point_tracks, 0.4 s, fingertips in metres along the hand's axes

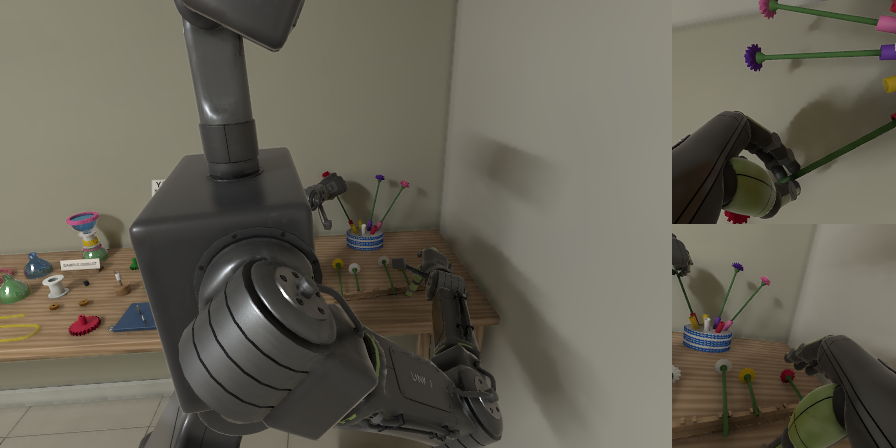R 207 128 967, -20 44 87, 40 -78 49, 96, tips 15 -12 123, 21 106 124, 4 106 125, -13 107 122, -28 104 102. L -4 -117 1336, -7 -2 100, -87 48 -5, 3, tips 15 -37 124, 24 -56 126, 6 -56 125, -9 -41 63, -21 -39 57. Base. Camera 637, -4 -91 -41
0: (435.3, 255.7, 0.862)
1: (408.1, 292.1, 0.938)
2: (421.4, 254.3, 0.995)
3 thumb: (0.015, -0.012, 0.123)
4 index: (0.021, 0.106, 0.124)
5 middle: (0.004, 0.106, 0.125)
6 ring: (-0.013, 0.107, 0.122)
7 little: (-0.028, 0.104, 0.102)
10: (336.5, 188.1, 1.217)
11: (331.2, 192.0, 1.336)
12: (336.9, 188.8, 1.337)
13 thumb: (0.015, -0.037, 0.124)
14 index: (0.024, -0.056, 0.126)
15 middle: (0.006, -0.056, 0.125)
16 ring: (-0.009, -0.041, 0.063)
17 little: (-0.021, -0.039, 0.057)
base: (0.000, 0.000, 0.000)

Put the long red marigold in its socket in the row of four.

0: (435.2, 255.7, 0.862)
1: (408.0, 292.0, 0.938)
2: (421.3, 254.3, 0.995)
10: (336.7, 188.6, 1.217)
11: (331.9, 192.3, 1.336)
12: (336.8, 189.6, 1.337)
13 thumb: (0.016, -0.041, 0.123)
14 index: (0.024, -0.054, 0.125)
15 middle: (0.006, -0.055, 0.125)
16 ring: (-0.010, -0.041, 0.063)
17 little: (-0.021, -0.039, 0.056)
